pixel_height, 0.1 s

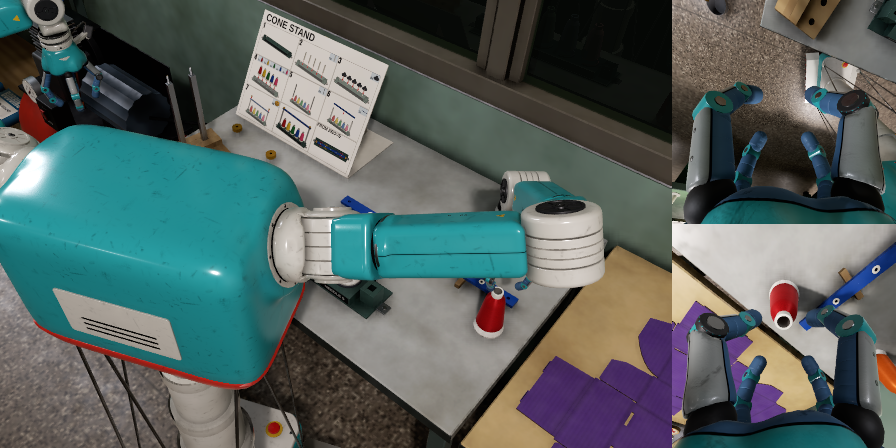R 304 948 770, -1 100 -1, 67 1 75, 60, tips 0 -36 123, 36 0 123, 0 37 123, -37 0 123. L -554 791 1131, 0 100 1, 92 0 40, 58, tips 0 35 123, 35 0 123, 0 -36 123, -36 0 123. Base. Camera 1116, -1 72 69, 100 1 0

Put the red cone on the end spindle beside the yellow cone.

R500278157500500500491t500505500i495500500m500495500r505500500 L076096325500500500501t500501500i501500500m500500500r500500500 B500500500
